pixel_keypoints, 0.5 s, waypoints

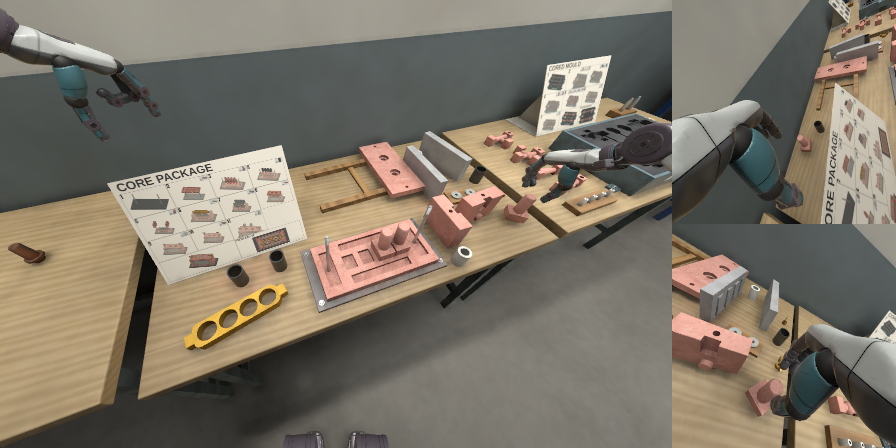R 634 -109 703, 1 64 77, -16 -76 63, 51, tips 22 22 153, 30 93 155, 6 93 154. L -461 -232 497, 1 63 78, -49 68 -54, 66, tips 22 1 153, 21 -116 155, 8 -55 93. Base. Head 0 51. Camera 616, 0 -63 -78

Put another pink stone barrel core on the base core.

R719413541699470538685448535t500501500i500500500m500500500 L245244500271357496312330503t500500500i500500500m500500500 B500500500
